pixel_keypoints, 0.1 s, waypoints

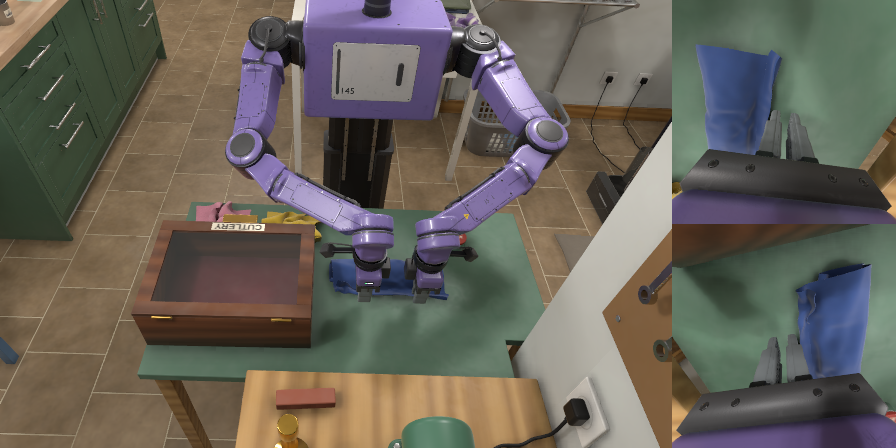R 63 155 1061, -4 67 74, 0 -74 67, 13. L 188 159 1064, -4 66 75, 0 75 -66, 13. Base. Camera 931, 4 -68 -73

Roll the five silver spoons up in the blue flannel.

R533536494528598492528579493 L592539495584600492582581493 B500500500
